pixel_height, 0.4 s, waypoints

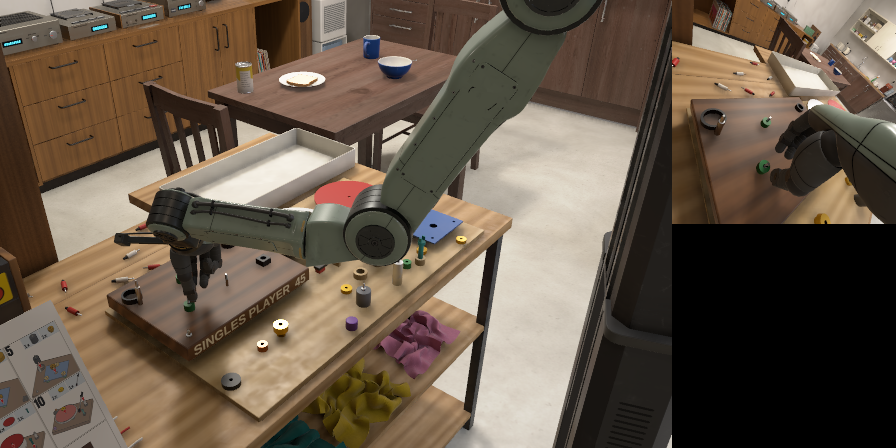R -277 762 1027, 0 100 -2, 6 2 100, 26, tips 19 33 149, 31 78 150, 8 78 150, -13 48 78. Base. Camera 869, 0 52 86, 100 0 0

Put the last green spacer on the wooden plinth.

R237273110492443496499t500502500i500500500m500500500r500500501 B500500500
